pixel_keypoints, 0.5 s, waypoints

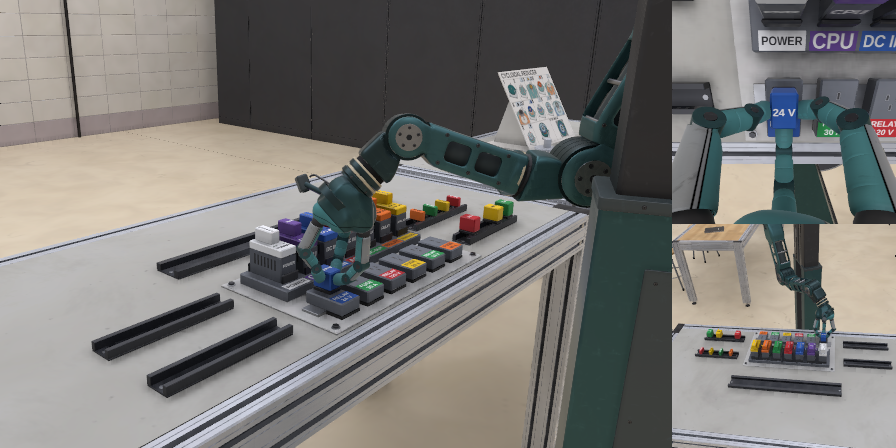R -5 79 995, -17 89 43, 93 1 37, 18, tips 0 -20 150, 18 10 151, -10 6 148. Base. Camera 1245, 2 -95 -31

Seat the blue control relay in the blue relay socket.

R509477504490581507501580500t500510495i487493492m511494493 B500500500
